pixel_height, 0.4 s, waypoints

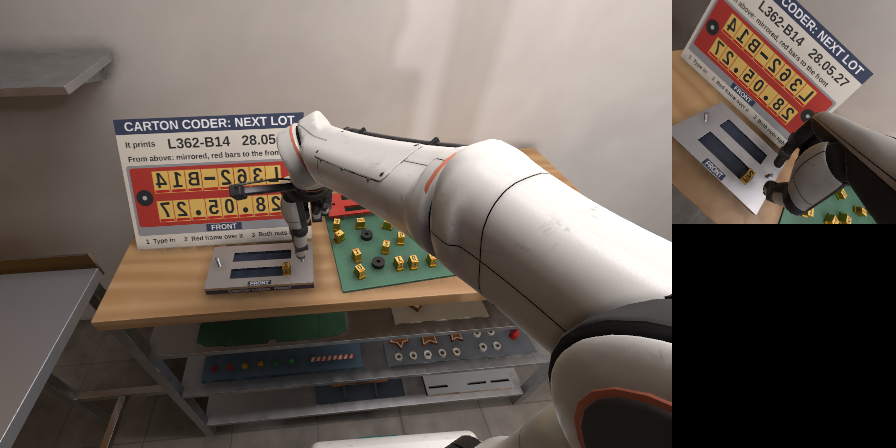R -74 504 490, 4 99 -11, -24 12 96, 17, tips 29 33 177, 30 80 178, 9 62 105, -14 57 94, -31 56 87. Base. Camera 593, 0 68 73, 100 0 0

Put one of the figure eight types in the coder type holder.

R345216096503444503499t500500500i500500500m500499500r500500500l500500500 B500500500
